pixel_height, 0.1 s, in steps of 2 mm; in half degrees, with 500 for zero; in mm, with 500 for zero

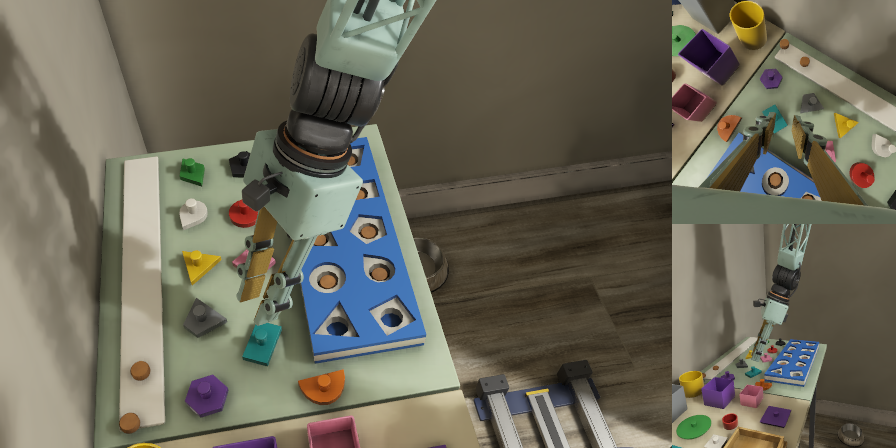R -106 780 486, -31 92 -23, -58 1 81, 34. Camera 1644, 0 79 62, 100 0 0

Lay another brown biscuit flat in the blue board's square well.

R236305432504509495500
